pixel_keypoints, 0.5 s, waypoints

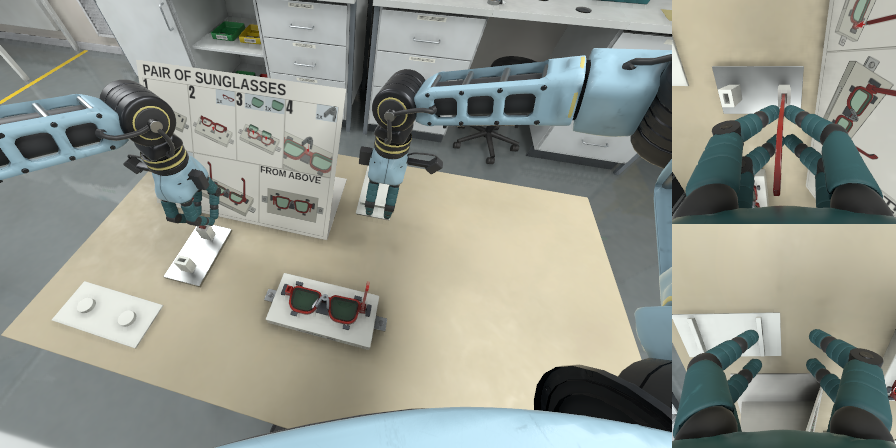R 95 -52 600, 0 58 81, -24 79 -56, 52, tips 19 -34 131, 19 34 131, -19 34 131, -19 -34 131. L -259 -17 557, 0 58 81, 26 -78 56, 3, tips 19 7 132, 19 -12 131, -19 -6 131, -19 8 131. Base. Camera 534, 0 -58 -81

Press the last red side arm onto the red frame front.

R553395500546441503541483497t500500500i500500500m500500500r500500500 L334409475366474477361484483t500478487i500532480m500529479r500470480 B500500500
